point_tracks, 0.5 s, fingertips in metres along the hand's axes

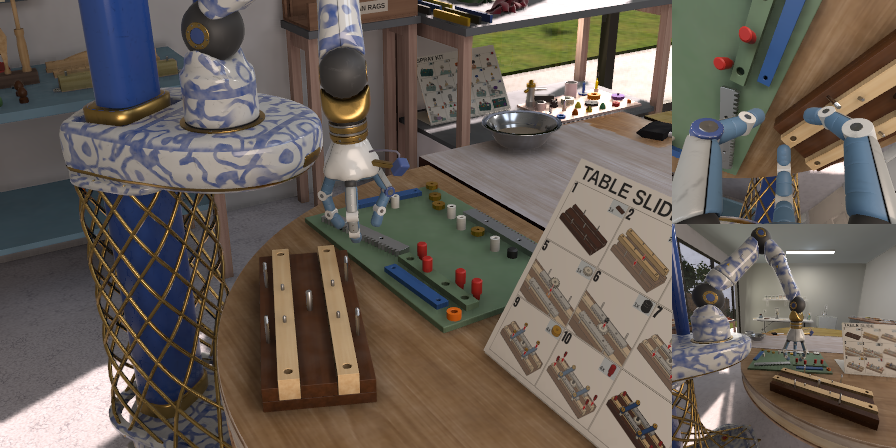R 34 1 1321, 9 89 44, -90 26 -34, 52, tips 0 -33 146, 30 17 146, -30 17 146. Base. Camera 1426, -4 -90 -42
0: (349.7, 154.3, 1.268)
1: (375.6, 217.6, 1.334)
2: (335.9, 229.3, 1.309)
3 thumb: (0.000, -0.033, 0.146)
4 index: (0.030, 0.017, 0.146)
5 middle: (-0.030, 0.017, 0.146)
base: (0.000, 0.000, 0.000)

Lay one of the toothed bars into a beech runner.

0: (351.3, 146.0, 1.380)
1: (373.3, 202.1, 1.454)
2: (340.6, 216.5, 1.417)
3 thumb: (0.000, -0.034, 0.147)
4 index: (0.031, 0.017, 0.147)
5 middle: (-0.030, 0.018, 0.147)
